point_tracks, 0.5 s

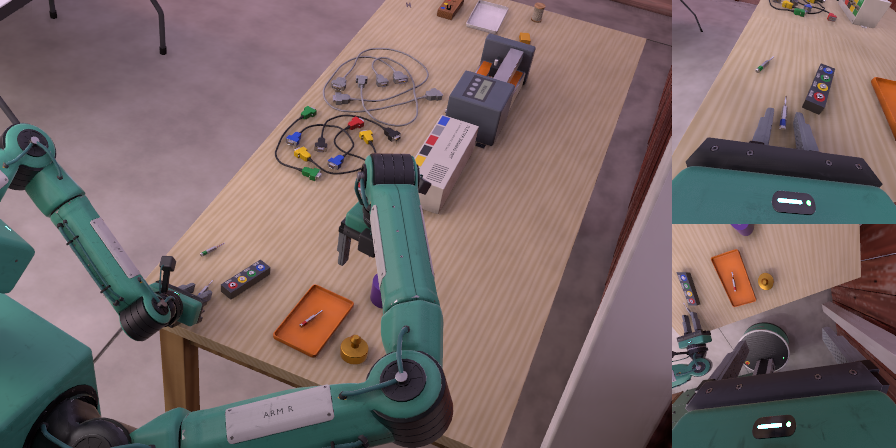R 64 82 1504, -9 73 67, 84 42 -35, 110. L -284 141 1855, 33 -15 93, 90 36 -26, 30. Camera 1396, 9 -73 -67
0: (381.9, 218.8, 1.423)
1: (340.4, 255.0, 1.527)
2: (406.7, 289.2, 1.481)
10: (168.2, 304.9, 1.743)
11: (207.8, 296.1, 1.849)
12: (187.0, 286.9, 1.862)

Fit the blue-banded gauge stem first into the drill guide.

0: (381.7, 218.9, 1.423)
1: (340.3, 255.0, 1.526)
2: (406.6, 289.2, 1.481)
10: (168.5, 305.5, 1.745)
11: (202.1, 294.1, 1.854)
12: (193.9, 290.4, 1.860)
